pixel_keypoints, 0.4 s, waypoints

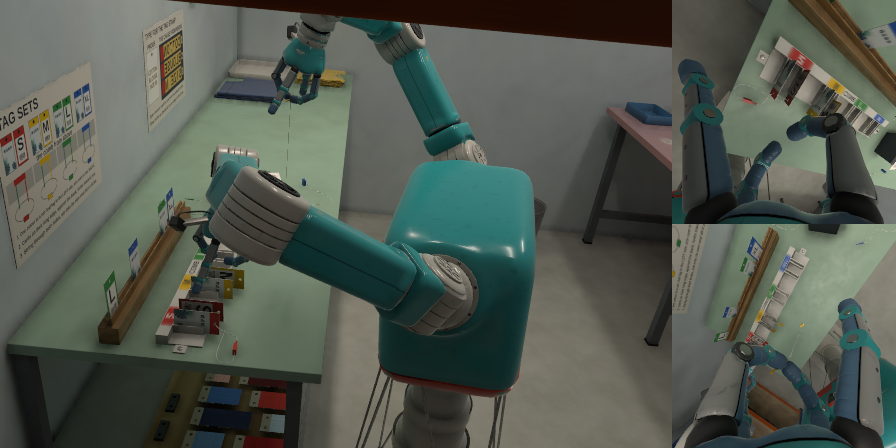R -95 -249 1245, -37 77 52, 87 49 -10, 0, tips 0 -5 111, 76 0 122, 0 7 111, -81 0 120. L -212 66 1138, -23 74 63, -92 -37 10, 13, tips 0 13 111, 93 0 111, 0 -13 111, -93 0 111. Base. Camera 788, 8 -88 -46

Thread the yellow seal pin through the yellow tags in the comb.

R474233497448312495457319497t500505495i501500500m500491494r496500497 L392479500375546500393558500t500500500i504500497m500500500r497500497 B500500500
